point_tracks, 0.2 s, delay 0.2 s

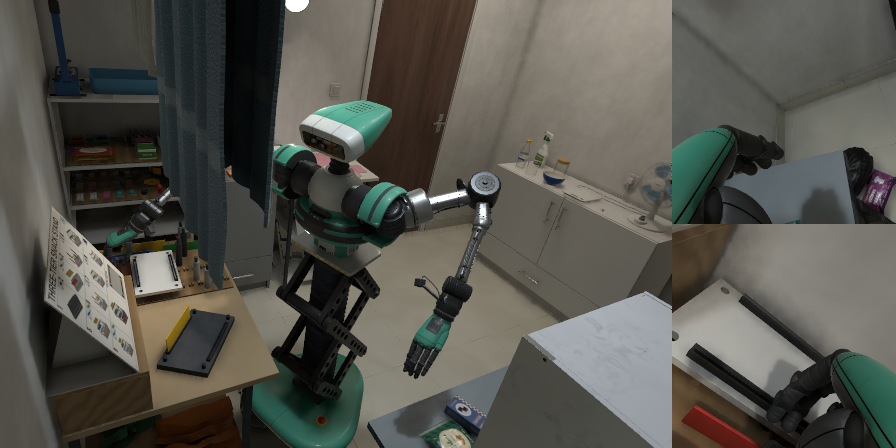R -759 135 1504, -20 88 43, -86 6 -51, 13, tips 15 33 124, 23 61 126, 6 61 125, -10 40 66, -21 39 60. L 232 373 1203, -10 86 51, 64 -34 70, 96, tips 15 12 123, 21 -106 124, 4 -106 125, -13 -107 122, -28 -104 102. Base. Camera 1014, 13 -87 -47
0: (117.6, 231.7, 1.452)
1: (123.4, 261.1, 1.512)
2: (112.9, 262.1, 1.495)
3: (0.015, 0.033, 0.124)
4: (0.023, 0.061, 0.126)
5: (0.006, 0.061, 0.125)
6: (-0.010, 0.040, 0.066)
7: (-0.021, 0.039, 0.060)
10: (426.8, 324.7, 1.142)
11: (427.8, 345.3, 1.243)
12: (407.0, 368.1, 1.163)
13: (0.015, 0.012, 0.123)
14: (0.021, -0.106, 0.124)
15: (0.004, -0.106, 0.125)
16: (-0.013, -0.107, 0.122)
17: (-0.028, -0.104, 0.102)
base: (0.000, 0.000, 0.000)

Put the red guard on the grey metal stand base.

0: (118.5, 238.3, 1.463)
1: (123.3, 267.3, 1.522)
2: (114.7, 268.2, 1.508)
3: (0.015, 0.036, 0.124)
4: (0.023, 0.056, 0.125)
5: (0.006, 0.058, 0.125)
6: (-0.010, 0.040, 0.067)
10: (426.8, 324.6, 1.142)
11: (427.8, 345.2, 1.243)
12: (407.0, 368.0, 1.163)
